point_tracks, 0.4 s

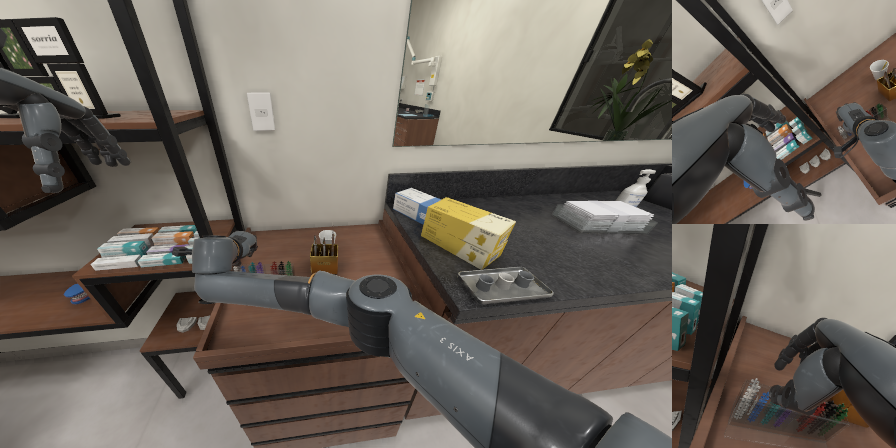R -287 99 677, -19 62 76, 18 -74 65, 9, tips 17 28 123, 25 65 125, 6 44 74, -13 40 67. L -382 -85 345, 0 85 52, 11 52 -85, 96, tips 17 13 122, 29 -106 123, 6 -107 125, -18 -107 121. Camera 1360, 0 -85 -53
0: (233.9, 232.4, 0.586)
1: (237.9, 260.0, 0.667)
2: (242.3, 251.9, 0.687)
3: (0.017, 0.028, 0.123)
4: (0.025, 0.065, 0.125)
5: (0.006, 0.044, 0.074)
6: (-0.013, 0.040, 0.067)
10: (32.0, 74.3, 0.282)
11: (51.1, 181.5, 0.296)
12: (114.3, 157.5, 0.394)
13: (0.017, 0.013, 0.122)
14: (0.029, -0.106, 0.123)
15: (0.006, -0.107, 0.125)
16: (-0.018, -0.107, 0.121)

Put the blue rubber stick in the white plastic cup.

0: (235.6, 239.6, 0.597)
1: (239.4, 265.7, 0.679)
2: (243.7, 257.3, 0.698)
10: (31.5, 74.1, 0.282)
11: (50.8, 181.4, 0.296)
12: (114.1, 157.4, 0.394)
